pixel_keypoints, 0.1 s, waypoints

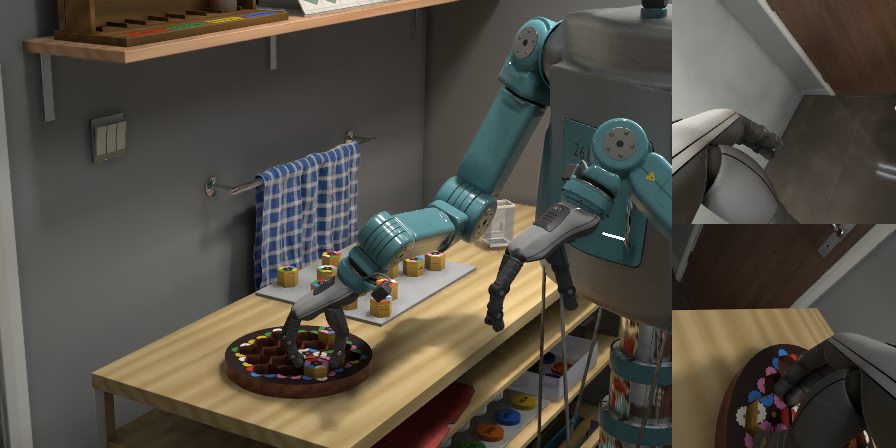R -31 211 1757, 0 95 31, -99 -4 10, 39, tips 15 20 124, 21 74 125, 4 74 125. L 245 106 1391, 0 96 29, 89 -13 44, 96, tips 15 12 123, 21 -106 124, 4 -106 125. Base. Camera 767, 0 -96 -29

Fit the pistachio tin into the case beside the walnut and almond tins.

R481563505501670505461667505t500497500i500502500m500502500 L700488500 B500500500
